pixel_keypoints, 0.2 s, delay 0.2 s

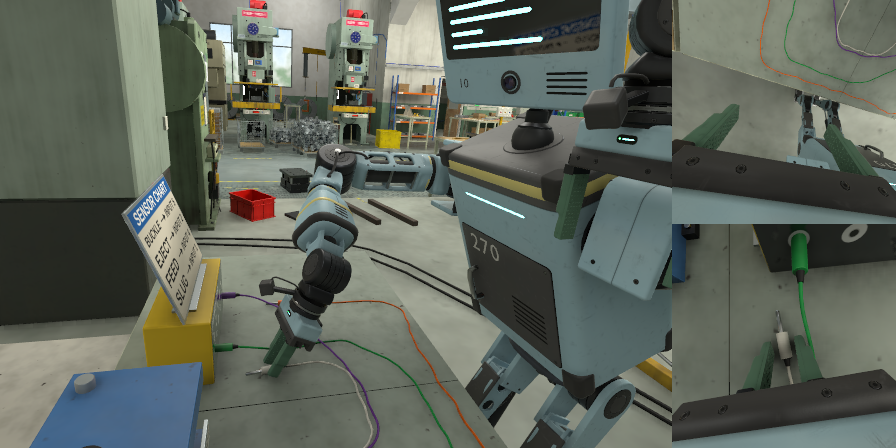R -121 267 746, -50 86 10, -37 -31 88, 28. L 279 24 390, -5 95 32, -28 -32 91, 110. Base. Camera 1374, 5 -95 -32

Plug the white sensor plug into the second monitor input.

R467628499437712516435702483 L812351500 B500500500
